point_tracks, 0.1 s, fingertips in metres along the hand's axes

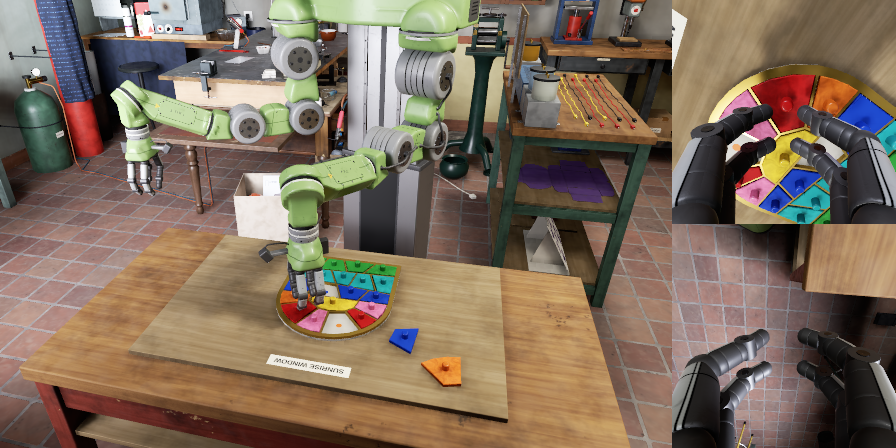R -527 -103 1440, 1 87 49, -14 49 -86, 26, tips 18 -21 146, 18 21 147, -18 21 146, -18 -21 146. L -62 154 1075, 1 87 49, -30 -46 83, 23, tips 18 20 146, 18 -19 147, -18 -15 145, -18 15 145. Base. Camera 716, -1 -87 -49
0: (139.9, 146.2, 1.381)
1: (152.0, 182.9, 1.460)
2: (144.5, 189.9, 1.420)
3 thumb: (0.018, -0.021, 0.146)
4 index: (0.018, 0.021, 0.147)
5 middle: (-0.018, 0.021, 0.146)
6 ring: (-0.018, -0.021, 0.146)
10: (303.4, 247.6, 1.016)
11: (303.1, 290.2, 1.093)
12: (308.3, 302.0, 1.057)
13 thumb: (0.018, 0.020, 0.146)
14 index: (0.018, -0.019, 0.147)
15 middle: (-0.018, -0.015, 0.145)
16 ring: (-0.018, 0.015, 0.145)
base: (0.000, 0.000, 0.000)

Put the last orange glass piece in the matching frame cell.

0: (140.0, 146.2, 1.381)
1: (152.1, 182.9, 1.460)
2: (144.5, 189.9, 1.420)
3 thumb: (0.018, -0.022, 0.146)
4 index: (0.018, 0.022, 0.147)
5 middle: (-0.018, 0.020, 0.146)
10: (313.7, 248.2, 1.004)
11: (312.1, 290.9, 1.081)
12: (319.0, 303.5, 1.043)
13 thumb: (0.018, 0.021, 0.146)
14 index: (0.018, -0.021, 0.147)
15 middle: (-0.018, -0.020, 0.146)
16 ring: (-0.018, 0.020, 0.147)
